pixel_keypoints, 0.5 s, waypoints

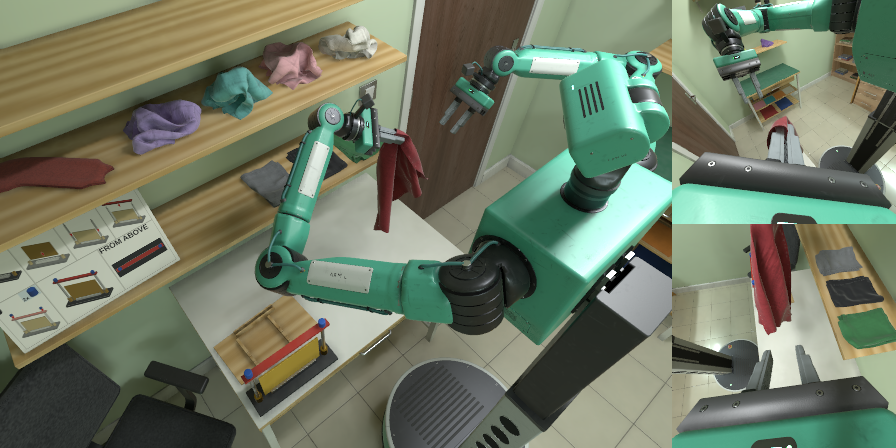R 325 -283 1245, -55 73 40, -58 -68 44, 34. L 162 -222 1128, 90 12 42, 4 94 -34, 2. Base. Camera 1405, -1 -63 -77

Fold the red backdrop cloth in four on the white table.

R643321550616373534605357535 L524329453556367476556361476 B500500500
